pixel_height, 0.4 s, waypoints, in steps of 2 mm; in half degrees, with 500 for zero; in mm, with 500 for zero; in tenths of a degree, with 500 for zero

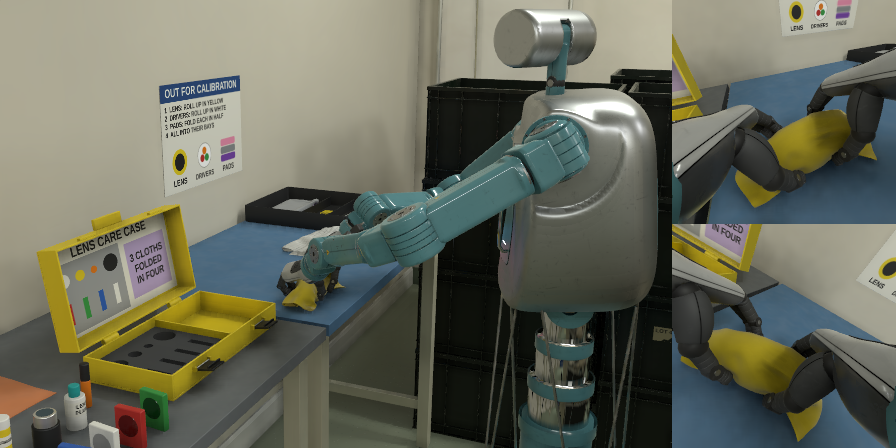R -39 623 1760, -13 96 -25, -92 -2 40, 48, tips 15 15 125, 21 80 126, 4 78 125. L -63 622 1698, 21 82 53, 92 3 -40, 51, tips 15 -14 124, 21 -80 125, 5 -79 125. Base. Camera 1462, 0 26 97, 100 -1 0

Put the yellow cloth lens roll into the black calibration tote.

R317284419500500501477t500506500i500491500m500493500 L306292420501500501477t500495500i500508500m500508500 B500500500
